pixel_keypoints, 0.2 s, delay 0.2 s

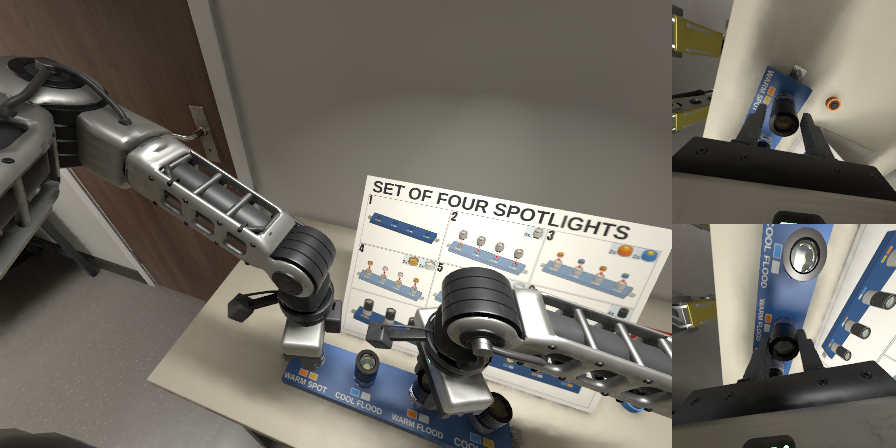R 134 234 393, 0 74 67, -9 -66 74, 35. L -37 194 436, 0 74 67, 8 -67 74, 48. Base. Camera 510, 0 -74 -67

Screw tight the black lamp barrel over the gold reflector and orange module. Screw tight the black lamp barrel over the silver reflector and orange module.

R614685500598779487583702512 L471618503475649501477712501 B500500500
